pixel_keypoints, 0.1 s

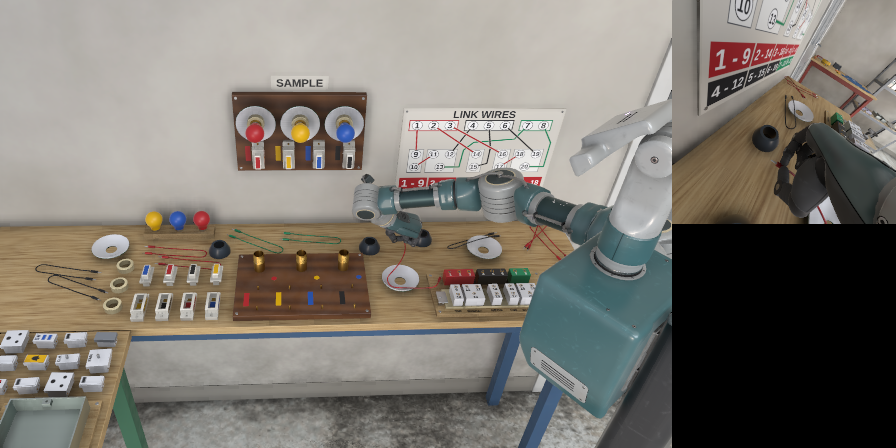R 186 47 1596, 5 65 76, 99 -14 5, 0, tips 17 37 106, 20 52 108, 7 45 64, -10 43 57, -22 41 52. Base. Camera 1916, 3 -78 -63

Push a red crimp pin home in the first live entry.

R573464481563508484573505485t503514492i502487491m500500499r500500499l501500499 B500500500
